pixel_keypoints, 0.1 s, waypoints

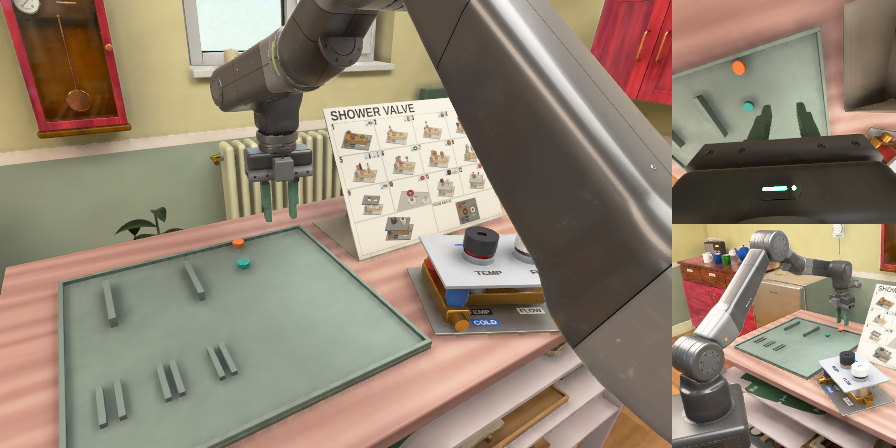R -102 -21 748, -2 89 45, 93 -14 33, 35. Base. Camera 418, 3 -89 -45

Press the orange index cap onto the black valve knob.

R400407547391500540419492547 B500500500
